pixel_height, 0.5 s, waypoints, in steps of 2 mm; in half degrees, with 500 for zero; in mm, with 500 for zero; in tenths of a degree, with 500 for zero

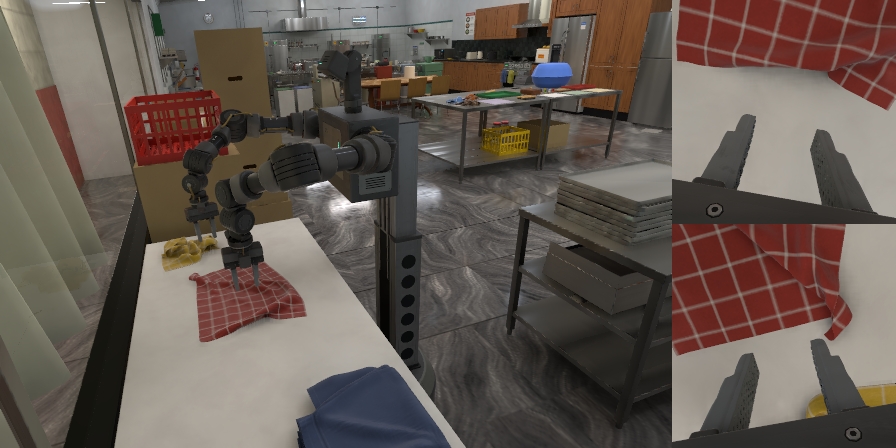R -518 645 1430, 7 99 -11, -82 0 -57, 43. L -296 637 1061, -2 100 2, 94 1 35, 46. Base. Camera 1604, -2 40 92, 100 5 0

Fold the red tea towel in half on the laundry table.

R210234481499496499500 L250275489497503499500 B500500500
